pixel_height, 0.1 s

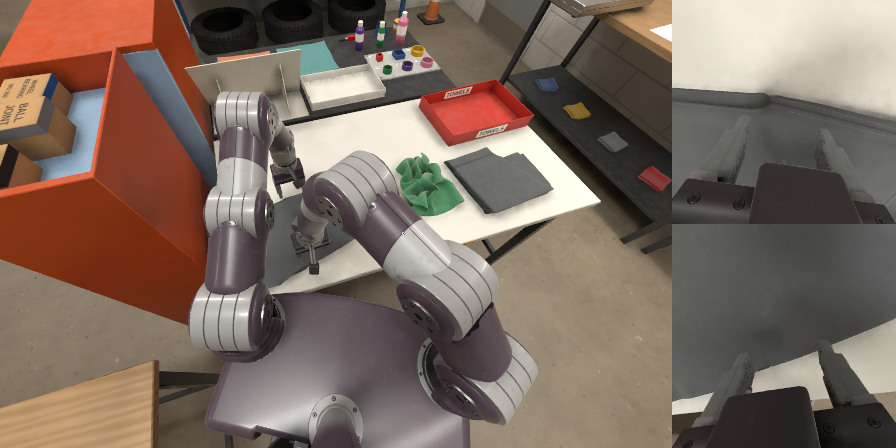R -75 750 342, -6 98 17, 94 0 34, 70. L -152 747 561, 0 100 0, 94 0 34, 70. Base. Head 12 60. Camera 816, 0 87 50, 100 0 0

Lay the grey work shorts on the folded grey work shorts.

R310249047500500500500 L291193049500500500500 B500500500 E499500
